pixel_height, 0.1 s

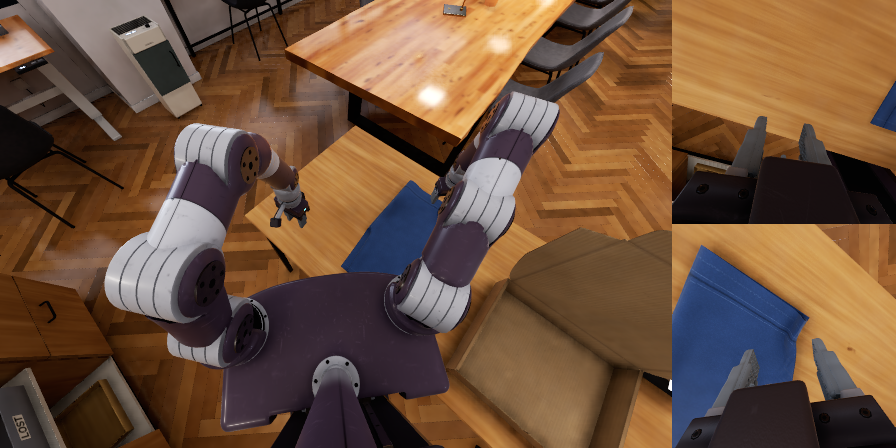R 398 740 483, 11 98 13, 99 -12 4, 65. L -133 710 377, 0 100 -1, 84 -1 -54, 41. Base. Camera 841, 0 89 45, 100 0 0

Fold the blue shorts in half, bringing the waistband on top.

R440195100496487500500 L296219131
